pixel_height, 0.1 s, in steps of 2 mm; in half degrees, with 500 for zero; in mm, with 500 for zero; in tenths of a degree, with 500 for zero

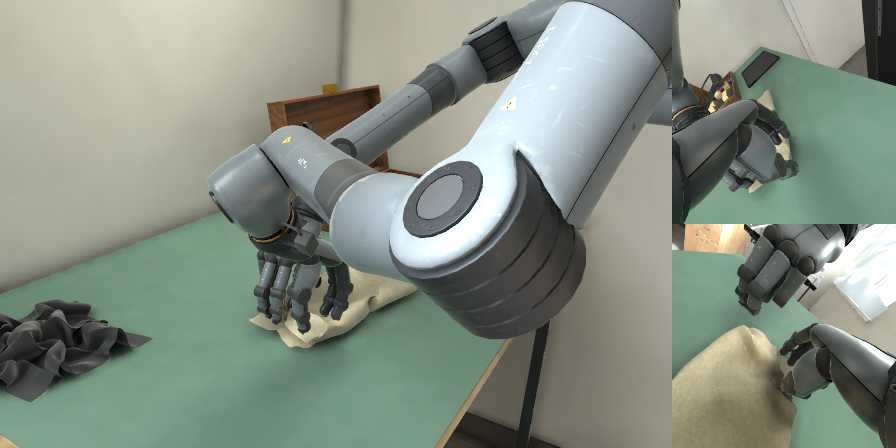R -57 423 790, -5 99 -12, -53 -13 -84, 31, tips 16 36 123, 27 88 125, 6 79 125, -14 43 56. L -9 380 684, 1 100 0, -65 1 -76, 36, tips 17 -20 124, 26 -73 124, 6 -73 125, -13 -40 67. Base. Camera 1224, 1 34 94, 100 -4 0

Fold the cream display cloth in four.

R288303401500500500506t500499501i500502500m500509500r500500500 L317314422t500500500i500500500m500500500r500500500
